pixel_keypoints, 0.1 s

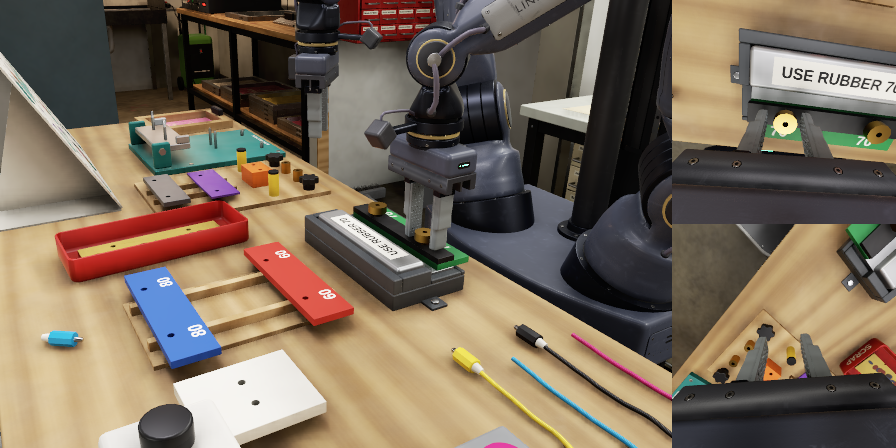R -29 -160 1006, 0 92 40, -19 39 -90, 38. L 115 11 786, -1 92 40, -54 -34 77, 38. Base. Camera 1243, 1 -92 -40

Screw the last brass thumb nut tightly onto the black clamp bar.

R481242500 L595377501567505487609518514 B500500500
